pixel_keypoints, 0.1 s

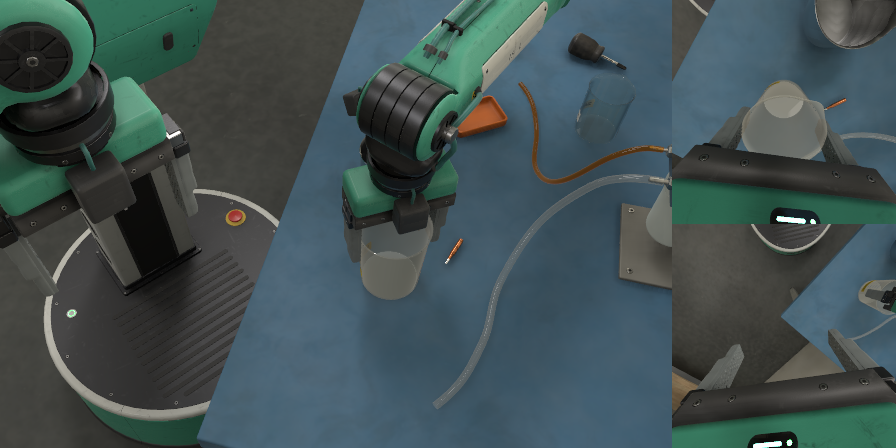R -169 10 534, 1 58 82, 80 -50 35, 110. L 67 18 800, 1 57 82, 96 -25 16, 85. Camera 744, -1 -58 -81

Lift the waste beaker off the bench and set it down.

R231357500202583500354457500 L563424500596506500515538501
